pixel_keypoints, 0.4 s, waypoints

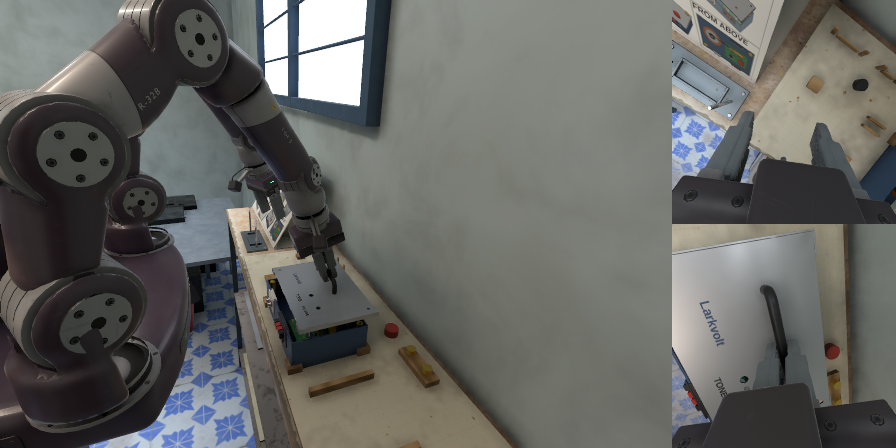R -17 101 697, 21 83 51, 90 -37 23, 9. L -181 -36 943, 17 80 57, 72 30 -62, 60. Base. Camera 1336, 5 -93 -38

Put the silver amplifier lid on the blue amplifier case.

R471500494482574496490569493 L423424500
